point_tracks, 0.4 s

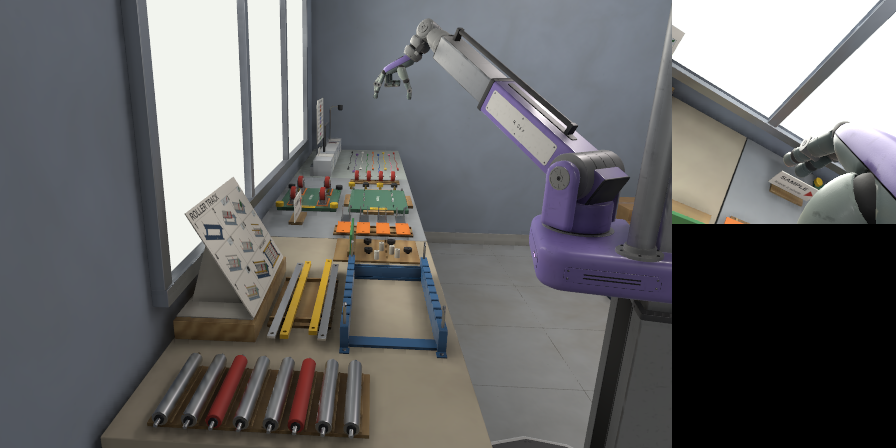R 190 -436 1702, -1 96 29, -96 -9 27, 93, tips 15 -10 122, 23 103 119, 6 105 123, -9 32 81, -19 33 72. Base. Camera 633, 1 -96 -29
0: (392.6, 57.0, 1.667)
1: (407.7, 94.7, 1.687)
2: (374.7, 94.0, 1.718)
3: (0.015, -0.010, 0.122)
4: (0.023, 0.103, 0.119)
5: (0.006, 0.105, 0.123)
6: (-0.009, 0.032, 0.081)
7: (-0.019, 0.033, 0.072)
base: (0.000, 0.000, 0.000)

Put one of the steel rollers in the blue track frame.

0: (392.5, 56.7, 1.665)
1: (407.7, 94.4, 1.684)
2: (374.6, 93.7, 1.715)
5: (0.005, 0.105, 0.123)
6: (-0.009, 0.031, 0.078)
7: (-0.018, 0.032, 0.071)
base: (-0.019, 0.071, 0.000)
